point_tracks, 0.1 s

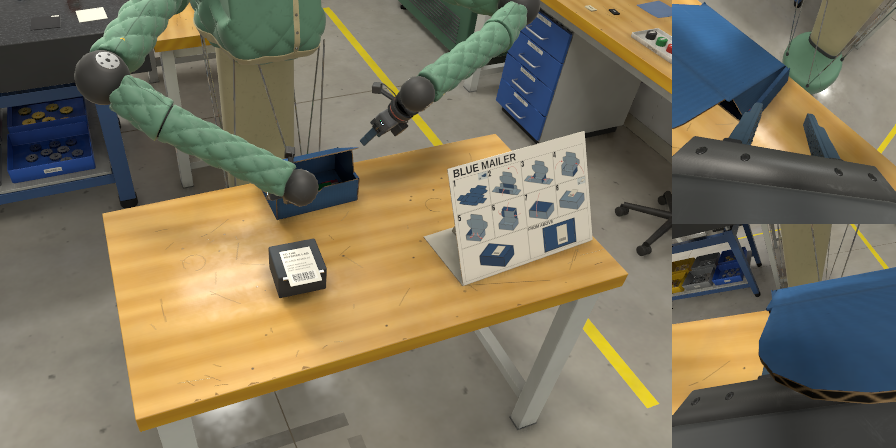R -156 -107 1678, -34 -10 93, 91 -29 30, 2. L 101 -243 1736, -50 40 77, 63 -44 64, 59. Base. Camera 1177, 4 -73 -68
0: (288.8, 185.1, 1.566)
1: (272.7, 184.1, 1.675)
2: (280.4, 181.9, 1.681)
10: (396.3, 112.0, 1.644)
11: (379.7, 130.5, 1.762)
12: (362.8, 140.3, 1.711)
base: (0.000, 0.000, 0.000)

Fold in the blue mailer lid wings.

0: (288.9, 185.3, 1.566)
1: (273.1, 184.0, 1.675)
2: (280.2, 182.0, 1.681)
10: (387.3, 99.4, 1.658)
11: (370.9, 122.7, 1.772)
12: (355.9, 133.1, 1.713)
